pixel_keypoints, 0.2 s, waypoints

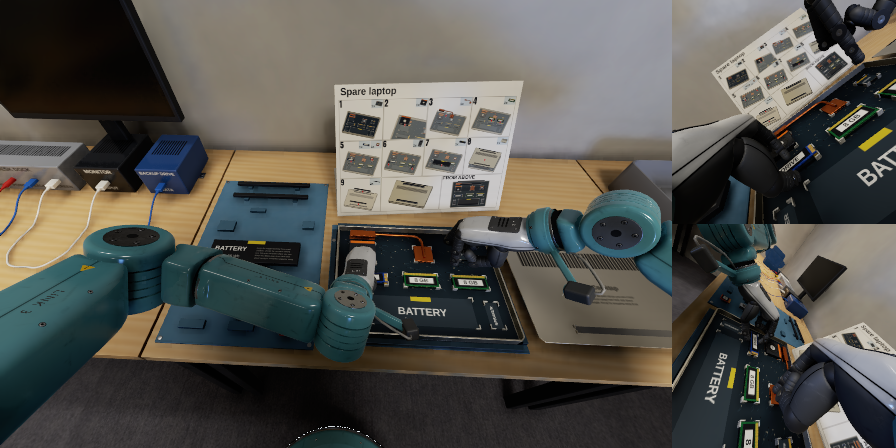R 222 67 505, -12 57 81, -83 -50 23, 0, tips 21 44 81, 17 48 124, 6 43 75. L 62 110 556, 16 42 89, -6 91 -42, 10, tips 16 -30 124, 16 -66 125, 6 -45 63. Base. Camera 529, 0 -63 -77

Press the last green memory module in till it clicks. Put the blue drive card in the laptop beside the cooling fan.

Rt500500500i500500500m500500500 L525552498529592496529565501t499505501i499496501m500502507 B500500500
